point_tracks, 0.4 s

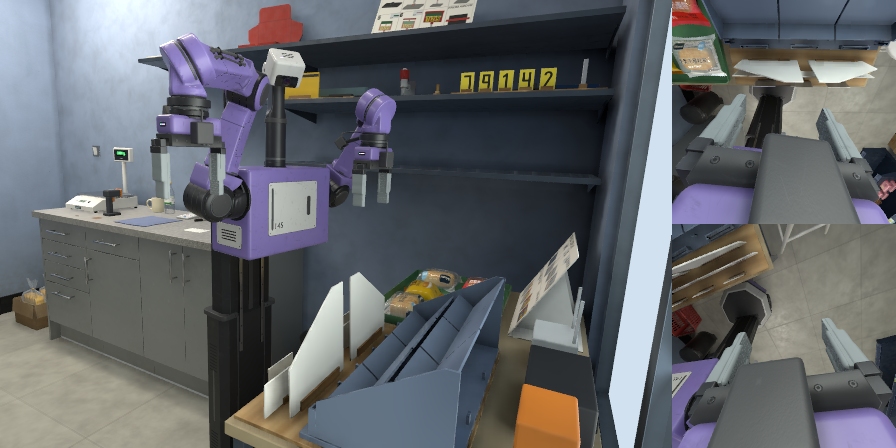R -252 -60 719, -4 98 18, -62 12 -78, 94. L 85 -58 989, -3 98 17, -62 11 -78, 94. Base. Camera 1359, 3 -98 -17
0: (188.5, 117.5, 0.697)
1: (217.7, 186.8, 0.764)
2: (159.2, 190.4, 0.675)
10: (372.9, 147.6, 0.969)
11: (356.6, 200.3, 0.945)
12: (383.1, 197.0, 1.034)
base: (0.000, 0.000, 0.000)

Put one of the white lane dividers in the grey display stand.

0: (205.4, 156.6, 0.704)
1: (222.1, 213.3, 0.797)
2: (176.1, 229.3, 0.700)
10: (372.9, 147.6, 0.969)
11: (356.6, 200.3, 0.945)
12: (383.1, 197.0, 1.033)
